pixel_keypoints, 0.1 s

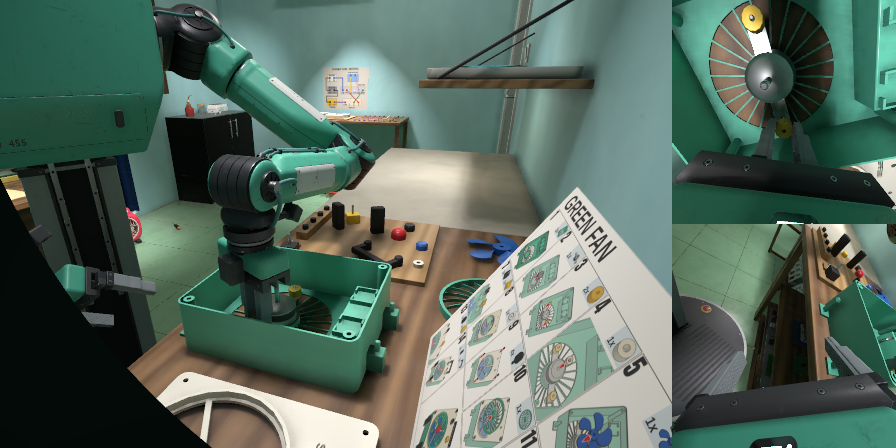R -357 137 637, 53 29 80, 78 -53 -33, 110. L -118 141 565, 1 93 36, 71 25 -65, 22. Base. Camera 1153, -1 -93 -37

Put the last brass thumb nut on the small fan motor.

R210604500 L415532502425642516418634490
